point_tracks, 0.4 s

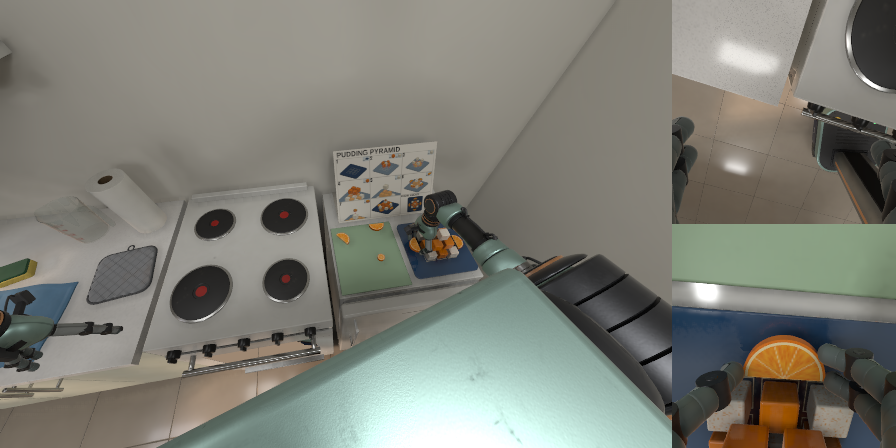R 312 75 863, 0 58 81, -29 -78 56, 57, tips 0 -39 146, 12 33 146, -12 38 146. L -567 262 485, 0 59 81, 91 -33 24, 126, tips 0 75 145, 12 -74 147, -12 -74 147. Base. Head -24 54. Camera 790, 0 -59 -81
0: (426.3, 224.3, 0.766)
1: (420.9, 250.8, 0.842)
2: (411.2, 234.4, 0.885)
3: (0.000, -0.039, 0.146)
4: (0.012, 0.033, 0.146)
5: (-0.012, 0.038, 0.146)
10: (7.8, 332.9, 0.388)
11: (112.0, 328.8, 0.503)
12: (31.3, 359.8, 0.467)
13: (0.000, 0.075, 0.145)
14: (0.012, -0.074, 0.147)
15: (-0.012, -0.074, 0.147)
base: (0.000, 0.000, 0.000)
head: (-0.419, 0.937)

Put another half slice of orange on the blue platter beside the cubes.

0: (426.3, 224.8, 0.768)
1: (420.1, 249.6, 0.848)
2: (412.2, 236.3, 0.883)
3: (0.000, -0.035, 0.145)
4: (0.012, 0.030, 0.146)
5: (-0.012, 0.036, 0.146)
10: (7.8, 332.9, 0.389)
11: (111.9, 328.8, 0.503)
12: (31.3, 359.8, 0.468)
